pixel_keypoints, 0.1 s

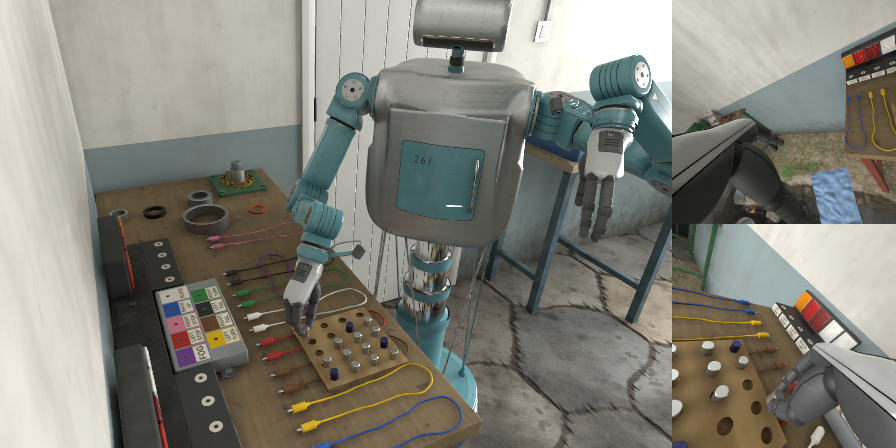R -65 211 1008, 3 91 42, -54 37 -76, 3, tips 15 33 124, 16 59 125, 6 44 67. L 403 -15 798, -3 87 49, 30 -46 84, 96, tips 15 12 123, 21 -106 124, 4 -106 125. Base. Camera 1578, 3 -87 -49

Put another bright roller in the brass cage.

R446553532453625528448630533t501512496i502489496m500500498 L767380500 B500500500
